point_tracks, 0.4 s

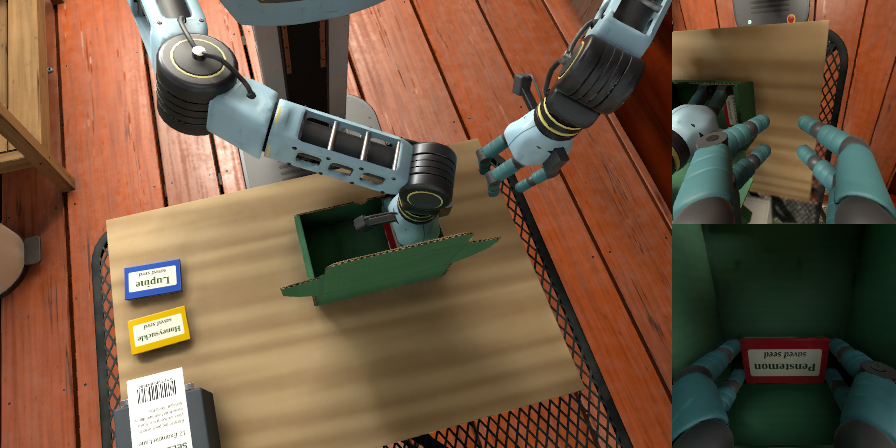R 116 29 853, 0 40 92, -24 -89 39, 90, tips 19 -52 131, 19 54 131, -19 54 131, -19 -52 131. L 249 -70 760, -18 42 89, 96 -14 26, 28, tips 18 22 131, 19 -23 131, -19 -23 131, -19 22 131. Base. Camera 1560, 0 -40 -92
0: (415.5, 209.7, 0.743)
1: (414.7, 271.2, 0.831)
2: (395.4, 211.3, 0.874)
3: (0.019, -0.052, 0.131)
4: (0.019, 0.054, 0.131)
5: (-0.019, 0.054, 0.131)
6: (-0.019, -0.052, 0.131)
10: (547.6, 128.0, 0.654)
11: (517.8, 173.7, 0.767)
12: (489.1, 177.6, 0.754)
13: (0.018, 0.022, 0.131)
14: (0.019, -0.023, 0.131)
15: (-0.019, -0.023, 0.131)
16: (-0.019, 0.022, 0.131)
base: (0.000, 0.000, 0.000)

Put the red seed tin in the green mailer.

0: (414.2, 188.3, 0.687)
1: (413.4, 256.6, 0.775)
2: (393.0, 193.4, 0.818)
10: (547.6, 127.9, 0.654)
11: (517.9, 173.7, 0.767)
12: (488.9, 177.6, 0.754)
13: (0.018, 0.023, 0.131)
14: (0.019, -0.022, 0.132)
16: (-0.019, 0.023, 0.131)
